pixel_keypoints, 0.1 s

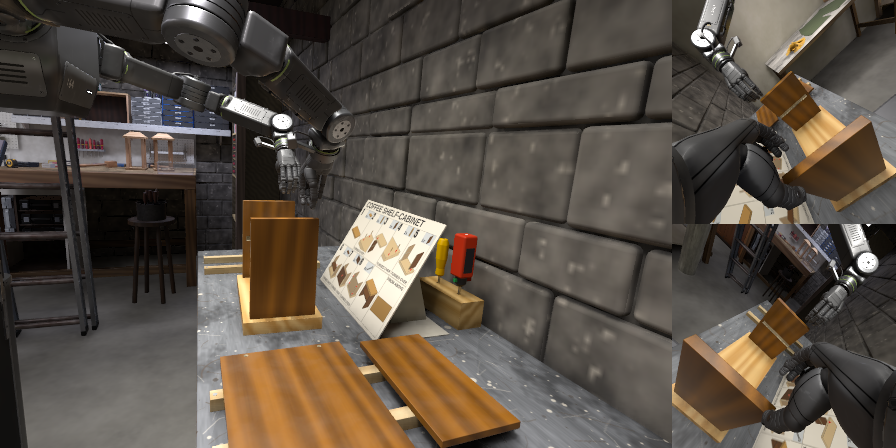R -61 -49 838, -5 98 19, -34 -19 92, 48, tips 13 9 104, 18 69 106, 3 70 105, -10 70 102, -23 72 92. L -156 -105 1099, -6 98 19, -33 -20 92, 48, tips 12 -9 104, 18 -70 106, 4 -70 106, -11 -70 102, -23 -71 92. Base. Camera 406, 5 -98 -19

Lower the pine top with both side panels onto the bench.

R474385504476470500467462507t500500500i500500500m500500500r500500500l499500500 L448384503444444506449447499t500499501i500500500m500500500r500500500l500501500
